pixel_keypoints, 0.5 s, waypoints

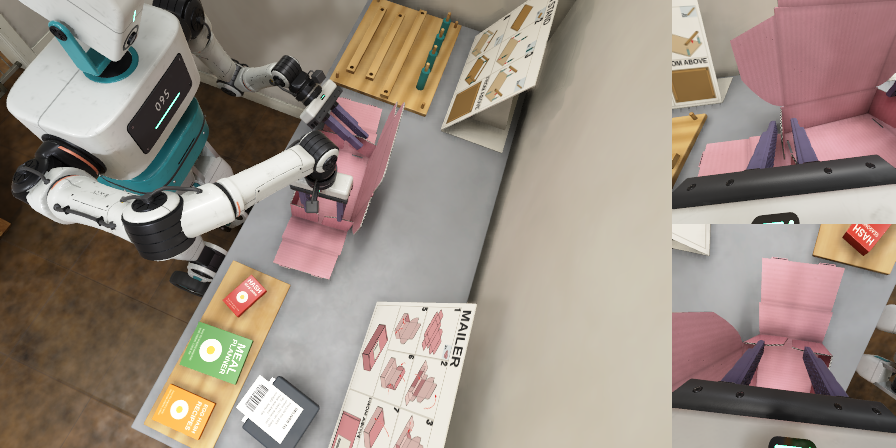R -29 -32 956, 1 39 92, -95 -27 13, 72. L 66 -229 1060, 74 60 31, -45 78 -43, 26. Base. Camera 959, 5 -38 -92

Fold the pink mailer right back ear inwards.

R486448511504490514466473508 L491336468515393495522375495 B500500500
